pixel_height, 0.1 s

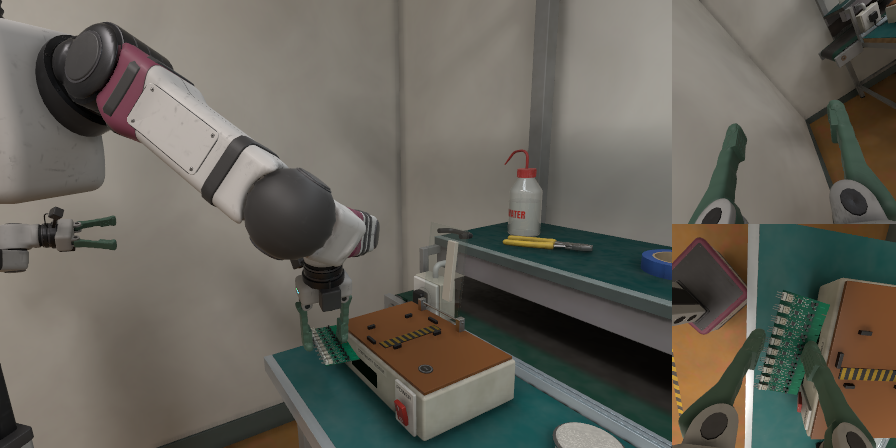R -38 345 644, -4 98 21, 95 -3 31, 47. L -622 225 1049, 88 11 47, 39 40 -83, 100. Camera 458, -1 22 98, 100 5 0

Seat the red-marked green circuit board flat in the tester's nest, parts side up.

R327322136500518501497 L111231233500500500500
